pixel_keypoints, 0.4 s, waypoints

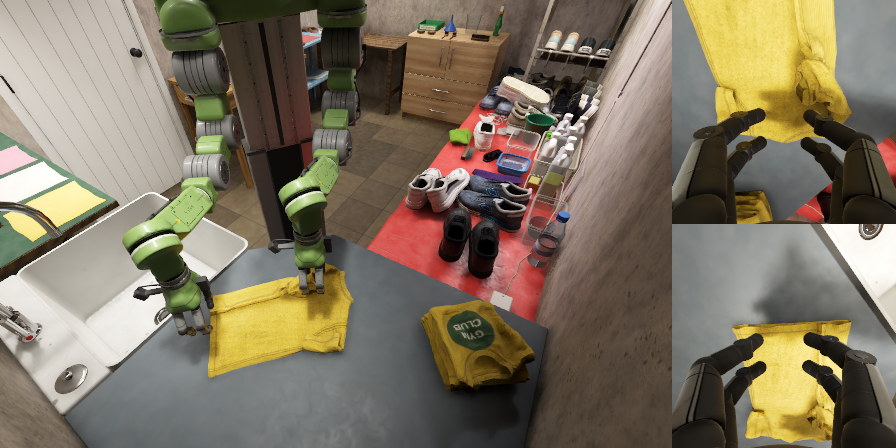R -312 216 745, 4 72 70, -22 -67 71, 44, tips 19 -30 147, 18 30 147, -18 30 147, -18 -30 147. L -54 136 795, 4 73 68, -1 -68 73, 42, tips 19 29 147, 18 -29 147, -18 -28 147, -18 29 147. Base. Camera 1621, -5 -72 -69

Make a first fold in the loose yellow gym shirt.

R346592501364658497366618504t500500500i500499500m500500500r500501500 L472526527470567514479589525t500498500i500502500m500501500r500499500 B500500500
